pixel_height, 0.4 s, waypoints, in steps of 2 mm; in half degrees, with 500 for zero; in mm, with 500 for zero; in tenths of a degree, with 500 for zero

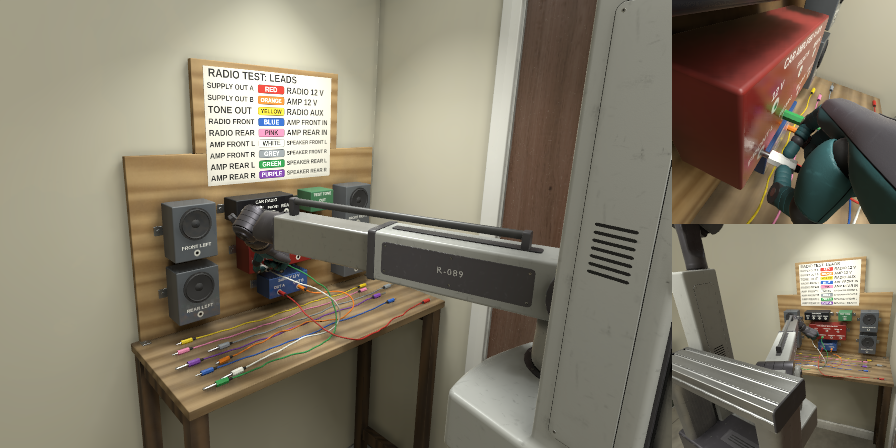R -186 419 1147, -31 90 31, 71 0 71, 0, tips 17 36 104, 19 57 102, 7 32 69, -8 29 63, -17 31 56. Base. Camera 1419, 1 24 97, 100 -2 0

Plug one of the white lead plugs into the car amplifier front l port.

R261269500501500500500t506527477i506477480m500500500r499500498l501500500 B500500500
